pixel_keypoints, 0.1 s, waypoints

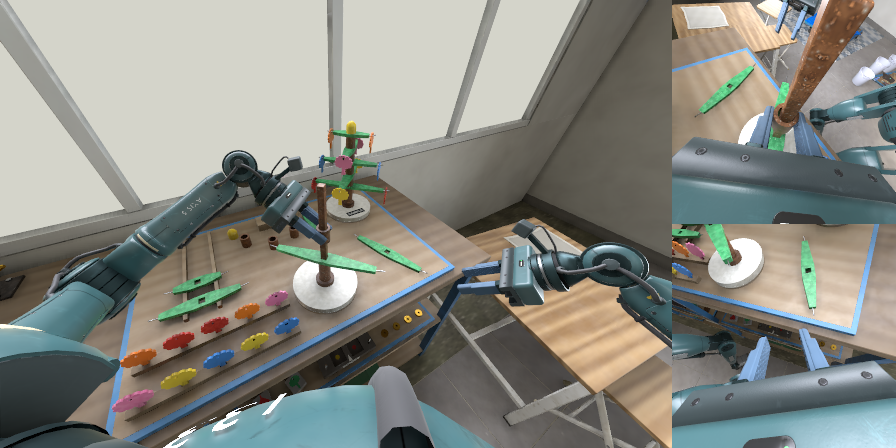R 285 122 486, -59 30 75, 54 -54 65, 42. L -28 20 488, 76 61 22, -28 61 -74, 29. Base. Camera 526, 0 -77 -64

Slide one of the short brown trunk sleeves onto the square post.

R699570501 L444483551485536572489526529 B500500500
